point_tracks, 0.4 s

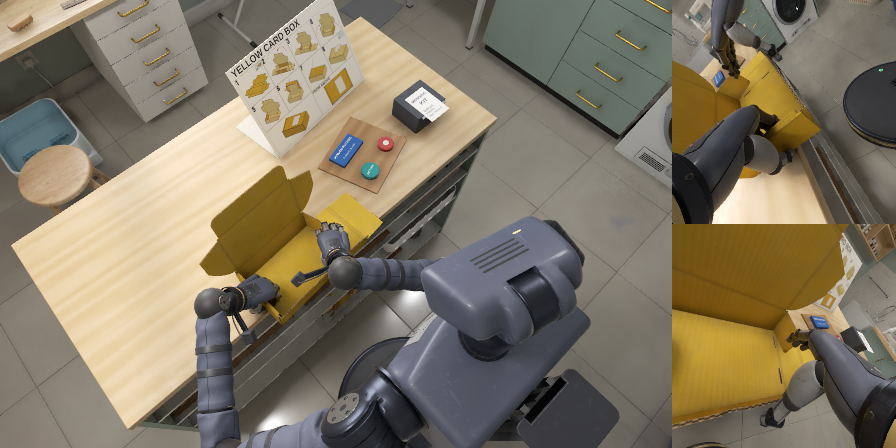R -22 80 1188, 0 34 94, -26 -91 33, 96, tips 15 -19 119, 21 113 120, 4 113 122, -13 114 117, -29 112 97. L -179 211 1168, -1 46 89, -74 59 -32, 13, tips 15 -37 123, 21 -65 125, 4 -64 124, -12 -63 121, -28 -64 109. Base. Camera 2025, -1 -44 -90
0: (325.7, 239.7, 1.075)
1: (332.2, 274.7, 1.169)
2: (321.0, 233.4, 1.207)
3: (0.015, -0.019, 0.119)
4: (0.021, 0.113, 0.120)
5: (0.004, 0.113, 0.122)
6: (-0.013, 0.114, 0.117)
7: (-0.029, 0.112, 0.097)
10: (259.0, 289.4, 1.062)
11: (260.3, 309.1, 1.163)
12: (270.3, 300.9, 1.174)
13: (0.015, -0.037, 0.123)
14: (0.021, -0.065, 0.125)
15: (0.004, -0.064, 0.124)
16: (-0.012, -0.063, 0.121)
17: (-0.028, -0.064, 0.109)
base: (0.000, 0.000, 0.000)

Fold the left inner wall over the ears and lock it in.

0: (325.6, 239.7, 1.075)
1: (332.1, 274.7, 1.169)
2: (321.0, 233.5, 1.207)
3: (0.015, -0.020, 0.119)
6: (-0.012, 0.114, 0.117)
7: (-0.028, 0.112, 0.097)
10: (259.0, 289.3, 1.062)
11: (259.9, 309.3, 1.163)
12: (270.6, 300.5, 1.174)
13: (0.015, -0.035, 0.123)
14: (0.021, -0.064, 0.125)
17: (-0.028, -0.062, 0.109)
